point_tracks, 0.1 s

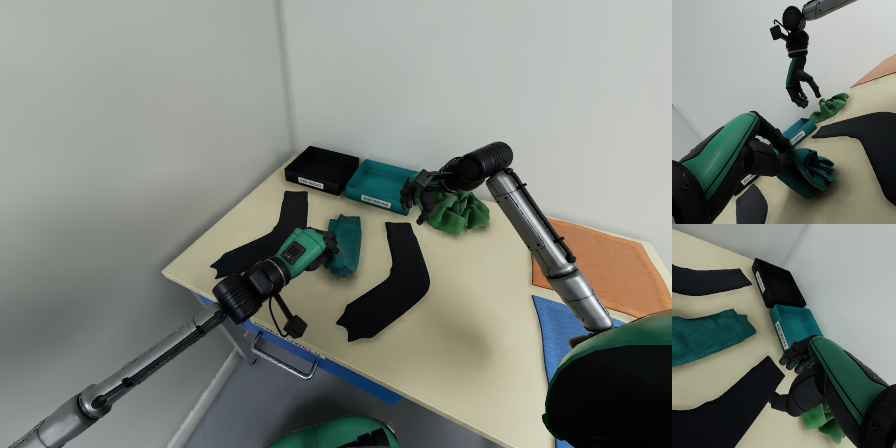R 191 -30 601, -2 71 70, -34 -67 66, 45, tips 15 17 124, 21 77 125, 5 77 125, -12 78 121, -27 79 109. L -11 63 544, 42 13 90, -50 86 11, 0, tips 15 -41 124, 22 -54 127, 8 -54 127, -12 -47 122, -28 -49 109. Base. Head -15 40. Camera 1331, 2 -71 -71
0: (426.0, 169.0, 0.517)
1: (419.7, 219.6, 0.580)
2: (405.2, 202.9, 0.623)
3: (0.015, 0.017, 0.124)
4: (0.021, 0.077, 0.125)
5: (0.005, 0.077, 0.125)
6: (-0.012, 0.078, 0.121)
7: (-0.027, 0.079, 0.109)
10: (300.6, 249.0, 0.437)
11: (327.8, 254.7, 0.546)
12: (332.2, 247.2, 0.543)
13: (0.015, -0.041, 0.124)
14: (0.022, -0.054, 0.127)
15: (0.008, -0.054, 0.127)
16: (-0.012, -0.047, 0.122)
17: (-0.028, -0.049, 0.109)
base: (0.000, 0.000, 0.000)
head: (-0.263, 0.696)

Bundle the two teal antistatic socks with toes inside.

0: (426.0, 168.9, 0.517)
1: (419.6, 219.5, 0.580)
2: (405.2, 202.8, 0.623)
4: (0.021, 0.078, 0.125)
5: (0.005, 0.077, 0.126)
7: (-0.028, 0.079, 0.109)
10: (296.6, 255.2, 0.437)
11: (324.6, 260.1, 0.545)
12: (329.0, 252.6, 0.543)
13: (0.021, -0.081, 0.100)
14: (0.019, -0.027, 0.113)
15: (0.005, -0.040, 0.119)
